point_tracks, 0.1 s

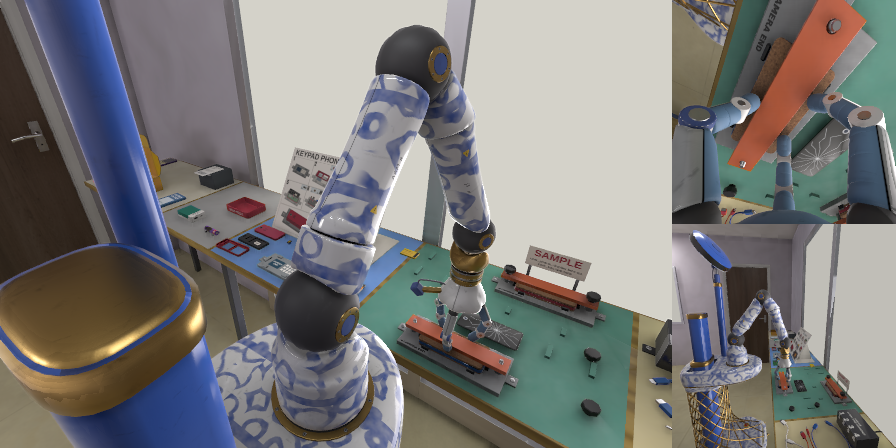R 257 239 755, 2 89 46, 61 -38 69, 56, tips 0 -37 147, 31 18 147, -31 18 147. Base. Camera 623, -3 -88 -48
0: (461.9, 288.9, 0.699)
1: (446.6, 343.9, 0.729)
2: (460.0, 323.0, 0.782)
3: (0.000, -0.037, 0.147)
4: (0.031, 0.018, 0.147)
5: (-0.031, 0.018, 0.147)
base: (0.000, 0.000, 0.000)

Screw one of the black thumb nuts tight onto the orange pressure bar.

0: (462.3, 287.8, 0.699)
1: (447.0, 343.0, 0.728)
2: (460.4, 322.0, 0.781)
3: (0.000, -0.036, 0.146)
4: (0.032, 0.018, 0.147)
